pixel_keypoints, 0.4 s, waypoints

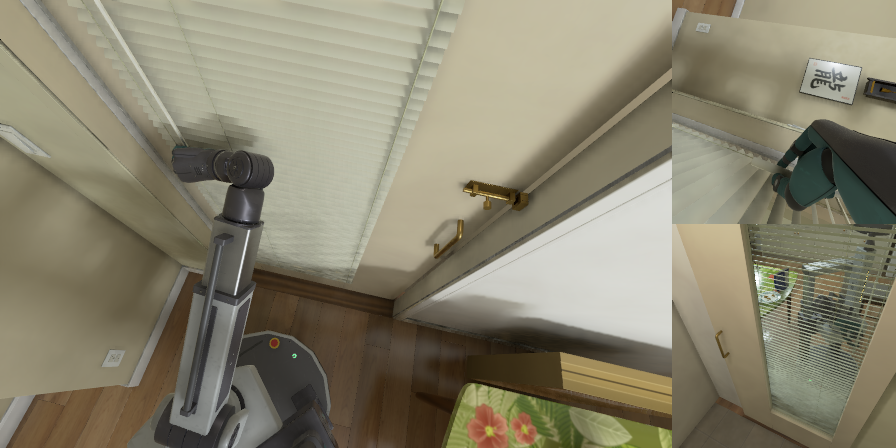R -340 -158 717, -38 -52 76, -91 36 -22, 0, tips 15 38 121, 17 59 122, 7 34 83, -8 30 75, -17 31 66. Camera 1787, 5 -42 -91

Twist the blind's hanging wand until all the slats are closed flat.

R356433495363399499352403497t506537476i507464480m500498494r500498494l501499495
